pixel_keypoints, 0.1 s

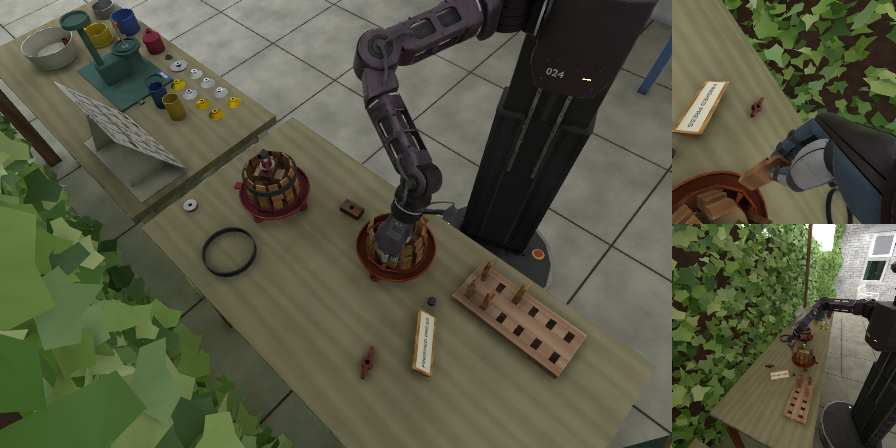R 129 64 990, 4 38 93, -55 78 -29, 4, tips 12 32 105, 20 48 106, 6 49 105, -9 35 47, -18 35 43. Base. Camera 1082, -7 -55 -83

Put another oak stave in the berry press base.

R543507539544529534540537538t502516494i498492497m499493497r500500500l500500500 B500500500
